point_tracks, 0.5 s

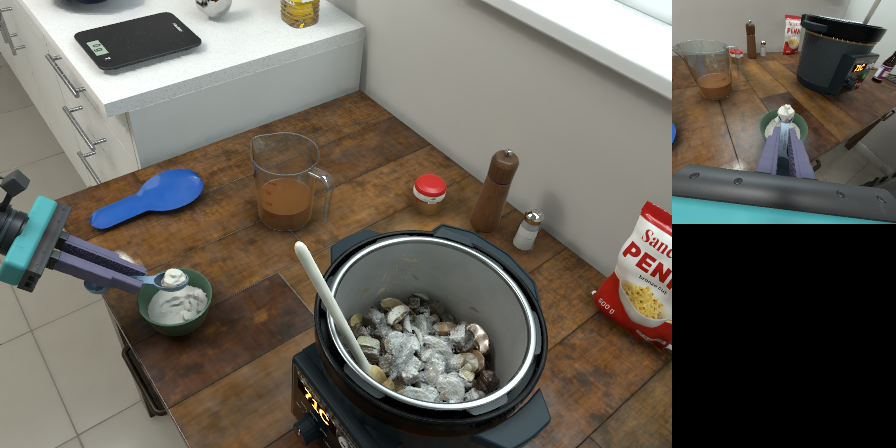R -301 82 851, 81 40 42, 1 71 -71, 15. Camera 767, 6 -70 -71
0: (50.8, 247.0, 0.801)
1: (135.7, 269.2, 0.863)
2: (130.2, 287.3, 0.839)

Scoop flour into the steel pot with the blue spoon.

0: (68.6, 221.4, 0.765)
1: (153.8, 254.7, 0.817)
2: (149.7, 265.2, 0.803)
